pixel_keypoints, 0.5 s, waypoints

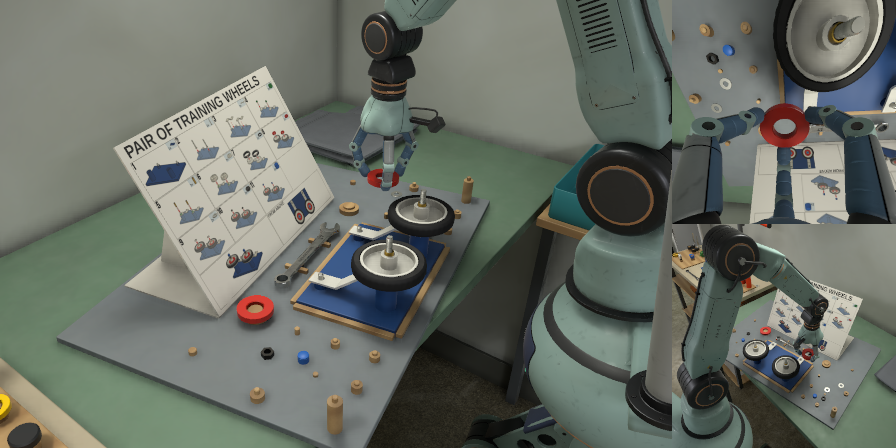R 87 -91 1095, -1 84 54, -85 28 -45, 53, tips 0 -33 146, 30 18 146, -30 17 146. Base. Camera 644, 0 -85 -53

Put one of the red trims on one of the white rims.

R579306424590407417557409440t500508498i490494497m511494497 B500500500
